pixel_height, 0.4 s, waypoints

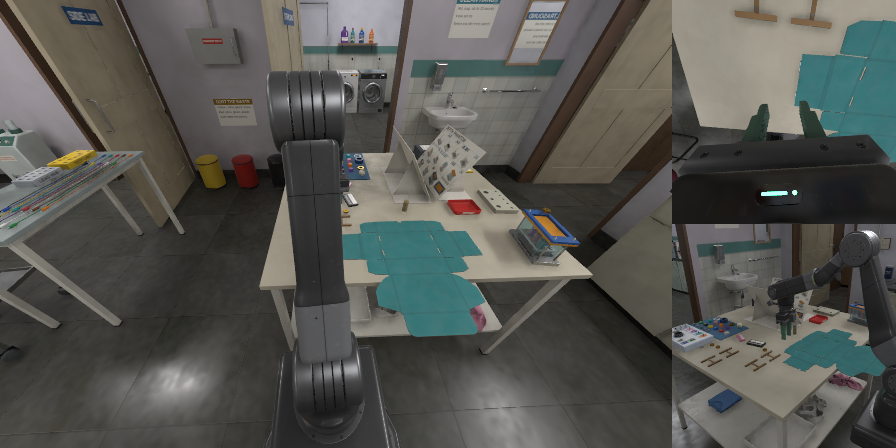R -14 480 663, 0 100 0, 97 0 23, 40. Base. Head -4 40. Camera 674, 0 64 76, 100 0 0

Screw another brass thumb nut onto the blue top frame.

R341196145500511499500 B500500500 E501500
